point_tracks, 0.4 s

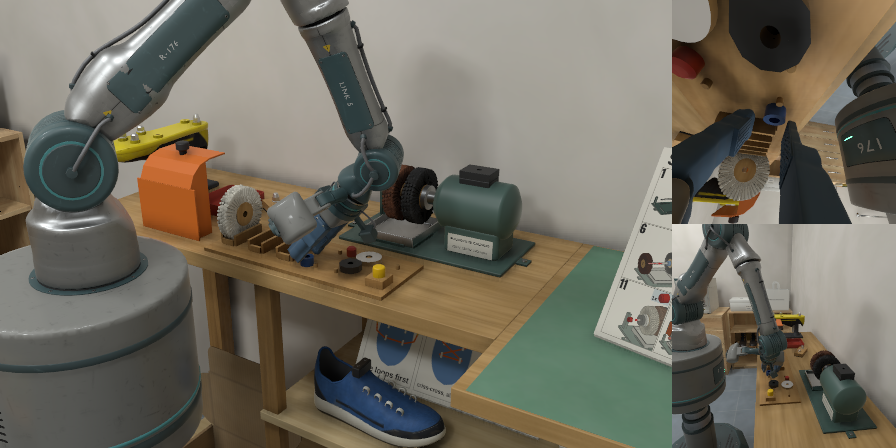R -68 50 1347, -56 61 56, -57 21 -80, 37. Base. Camera 569, -3 -93 -37
0: (334.5, 209.6, 1.280)
1: (307.2, 246.8, 1.369)
2: (288.2, 254.3, 1.324)
base: (0.000, 0.000, 0.000)

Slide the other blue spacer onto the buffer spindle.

0: (335.7, 214.4, 1.285)
1: (308.6, 251.2, 1.375)
2: (289.7, 258.9, 1.329)
